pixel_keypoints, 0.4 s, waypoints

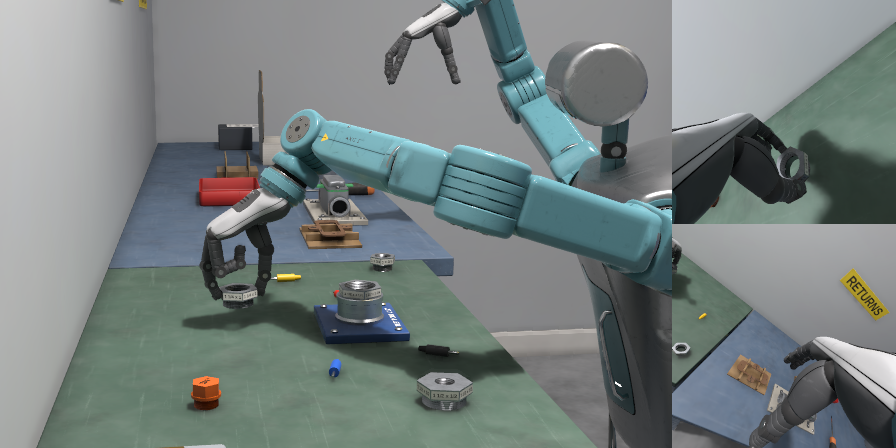R 162 -270 1761, 0 98 20, -100 -1 4, 96, tips 15 -12 123, 21 106 124, 4 106 125. L -134 86 1280, -1 98 20, 94 -6 33, 28, tips 15 -15 124, 15 -73 125, 7 -44 65. Base. Camera 397, 0 -98 -20

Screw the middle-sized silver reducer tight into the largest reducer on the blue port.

R587182500t500500500 L451419494461549495442554492t500493499i501506499m500500499 B500500500
